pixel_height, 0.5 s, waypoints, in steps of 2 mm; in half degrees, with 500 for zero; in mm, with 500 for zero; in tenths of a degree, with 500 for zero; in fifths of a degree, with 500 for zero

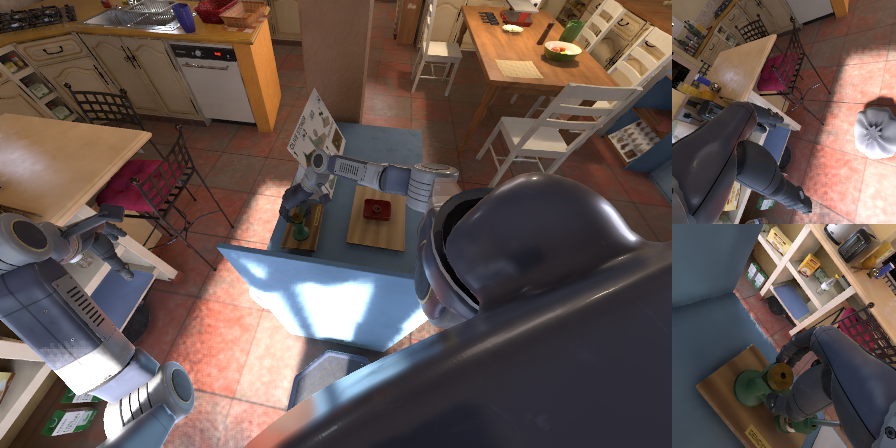R -130 670 486, 1 100 0, -97 1 -23, 40, tips 15 19 125, 24 74 125, 7 75 125, -10 40 66, -22 39 59. L -452 454 234, 0 100 0, 58 0 -81, 96, tips 15 12 123, 21 -106 124, 4 -106 125, -13 -107 122, -28 -104 102. Base. Head -36 56. Camera 1663, 0 83 56, 100 0 0

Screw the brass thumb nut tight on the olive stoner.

R297216497499459501499t501501500m500500500r500500500l500500500 L121252604 B500500500 E500500
